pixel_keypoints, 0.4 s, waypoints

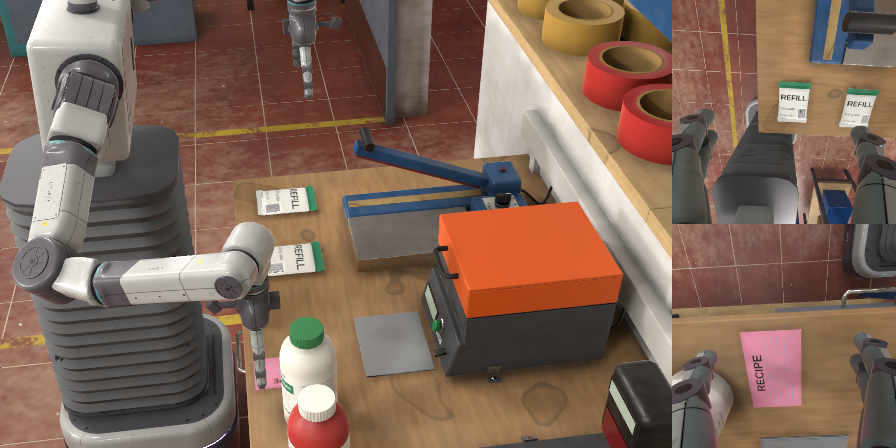R -141 231 1573, 2 80 60, -13 -59 80, 126, tips 0 -75 146, 12 74 147, -12 74 147. L -68 -325 1878, 2 80 60, 13 59 -80, 126, tips 0 75 145, 12 -74 147, -12 -74 147. Camera 1171, -2 -80 -60

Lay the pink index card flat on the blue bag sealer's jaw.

R418615500426728504421652496t500511500i500489500m500489500 L466201500
